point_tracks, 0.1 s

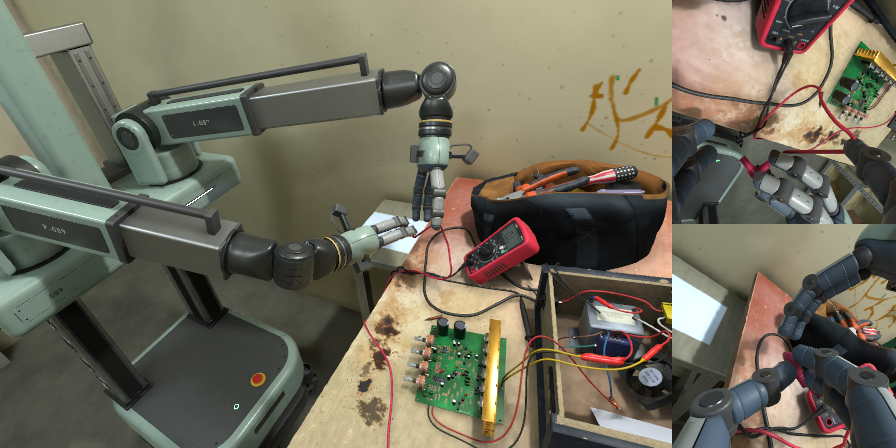R 123 18 733, 77 -19 60, 49 -43 -76, 0, tips 0 1 142, 12 15 149, -12 22 150. L 175 -12 709, -4 99 12, -2 11 -99, 103, tips 0 58 147, 12 -63 147, -12 -63 147. Camera 1288, -17 -81 -56
0: (352.1, 246.2, 0.660)
1: (394.8, 234.1, 0.740)
2: (401.3, 229.8, 0.725)
3: (0.000, 0.001, 0.142)
4: (0.012, 0.015, 0.149)
5: (-0.012, 0.022, 0.150)
10: (432.4, 151.9, 0.695)
11: (435.9, 219.9, 0.648)
12: (421.1, 213.5, 0.770)
13: (0.000, 0.058, 0.147)
14: (0.012, -0.063, 0.147)
15: (-0.012, -0.063, 0.147)

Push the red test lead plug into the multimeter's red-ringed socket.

0: (349.6, 248.1, 0.673)
1: (390.9, 236.3, 0.756)
2: (397.2, 232.2, 0.740)
3: (0.000, 0.017, 0.132)
4: (0.012, -0.012, 0.137)
5: (-0.012, -0.012, 0.136)
10: (435.5, 148.6, 0.687)
11: (442.5, 216.9, 0.625)
12: (422.8, 211.7, 0.771)
13: (0.000, 0.083, 0.138)
15: (-0.012, -0.063, 0.146)
